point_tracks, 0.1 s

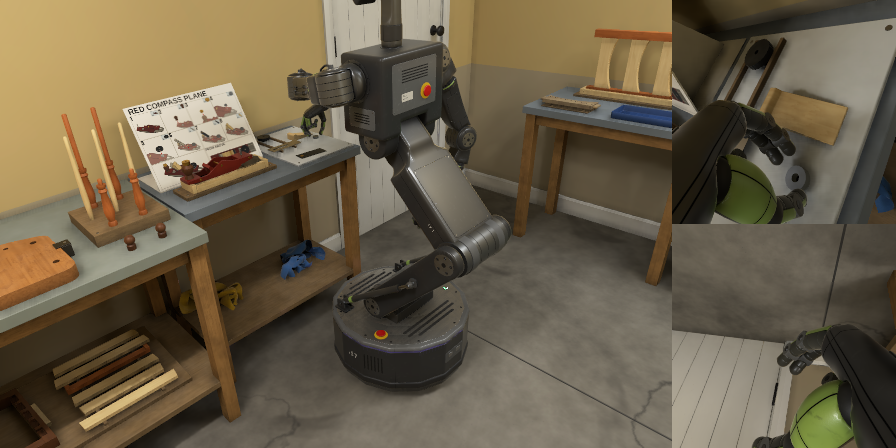R 371 -56 2171, -12 -50 86, -13 86 49, 70, tips 15 5 124, 24 89 125, 6 90 126, -10 40 66, -22 39 60. L -85 -374 2068, 7 88 47, 100 -9 2, 32, tips 15 -25 124, 24 -72 125, 6 -72 125, -10 -40 66, -22 -39 59. Base. Camera 1443, -7 -88 -48
0: (429.3, 224.0, 2.068)
1: (423.9, 200.6, 2.149)
2: (419.3, 219.0, 2.193)
3: (0.015, 0.005, 0.124)
4: (0.024, 0.089, 0.125)
5: (0.006, 0.090, 0.126)
6: (-0.010, 0.040, 0.066)
7: (-0.022, 0.039, 0.060)
10: (311.5, 102.2, 2.012)
11: (320.5, 130.8, 2.068)
12: (307.9, 131.9, 2.067)
13: (0.015, -0.025, 0.124)
14: (0.024, -0.072, 0.125)
15: (0.006, -0.072, 0.125)
16: (-0.010, -0.040, 0.066)
17: (-0.022, -0.039, 0.059)
base: (0.000, 0.000, 0.000)

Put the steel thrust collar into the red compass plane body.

0: (429.3, 224.1, 2.068)
1: (423.9, 200.6, 2.149)
2: (419.3, 218.9, 2.192)
3: (0.015, 0.004, 0.125)
4: (0.024, 0.089, 0.126)
7: (-0.021, 0.039, 0.060)
10: (311.7, 103.7, 2.014)
11: (321.0, 132.3, 2.071)
12: (307.6, 133.4, 2.070)
13: (0.015, -0.022, 0.125)
14: (0.024, -0.071, 0.125)
17: (-0.021, -0.039, 0.060)
